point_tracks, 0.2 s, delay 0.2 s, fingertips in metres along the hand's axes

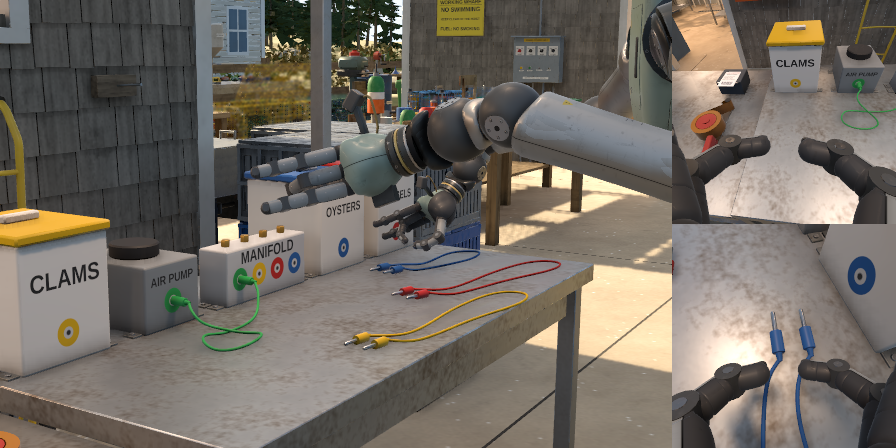R 162 47 2191, -61 75 -26, -63 -27 73, 22, tips 0 -21 129, 23 101 131, 0 19 131, -23 101 131. L -48 -39 1283, -84 31 45, 47 -1 88, 22, tips 0 21 129, 23 -99 132, 0 -19 131, -23 -100 131. Base. Camera 1286, 0 -98 -17
0: (439.7, 204.1, 2.222)
1: (414.4, 246.9, 2.176)
2: (401.5, 241.6, 2.206)
3 thumb: (0.000, -0.021, 0.129)
4 index: (0.023, 0.101, 0.131)
5 middle: (0.000, 0.019, 0.131)
6 ring: (-0.023, 0.101, 0.131)
10: (377.3, 161.3, 1.230)
11: (306.0, 192.9, 1.302)
12: (289.9, 192.3, 1.265)
13 thumb: (0.000, 0.021, 0.129)
14 index: (0.023, -0.099, 0.132)
15 middle: (0.000, -0.019, 0.131)
16 ring: (-0.023, -0.100, 0.131)
base: (0.000, 0.000, 0.000)

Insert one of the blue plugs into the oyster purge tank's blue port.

0: (439.1, 205.5, 2.221)
1: (413.8, 248.3, 2.175)
2: (400.9, 243.0, 2.206)
4 index: (0.023, 0.103, 0.129)
6 ring: (-0.023, 0.103, 0.129)
10: (377.7, 161.4, 1.229)
11: (306.3, 192.9, 1.301)
12: (290.3, 192.4, 1.265)
14 index: (0.023, -0.103, 0.128)
16 ring: (-0.023, -0.103, 0.129)
